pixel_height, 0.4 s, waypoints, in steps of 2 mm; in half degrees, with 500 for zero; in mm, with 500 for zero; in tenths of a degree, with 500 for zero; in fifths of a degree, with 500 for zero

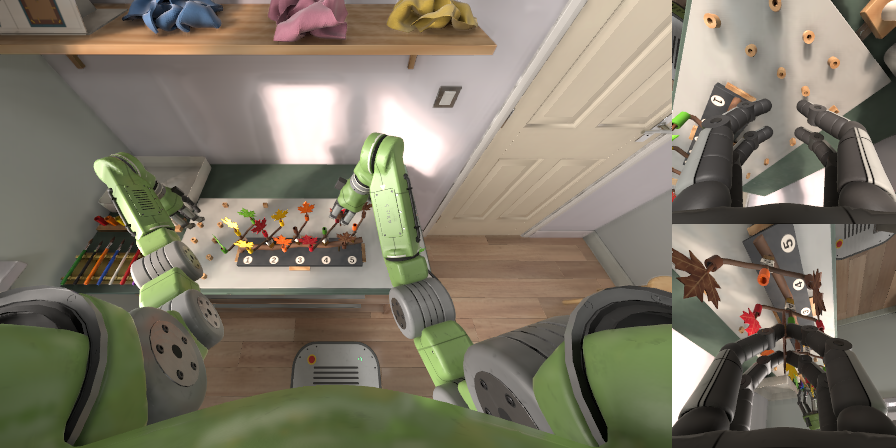R 11 540 384, -33 94 10, -32 -1 -95, 0, tips 18 -4 146, 18 8 146, -18 6 146, -18 -6 147. L -494 645 445, 17 98 12, -58 0 81, 27, tips 19 21 147, 18 -22 147, -18 -21 147, -18 21 147. Base. Head 0 57. Camera 1629, 0 84 54, 100 0 0

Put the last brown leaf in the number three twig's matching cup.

R292210543504522505500t500506497i500492496m500489495r500510496 L193216492500500500501t500500500m500500500r500500500 B500500500 E500500
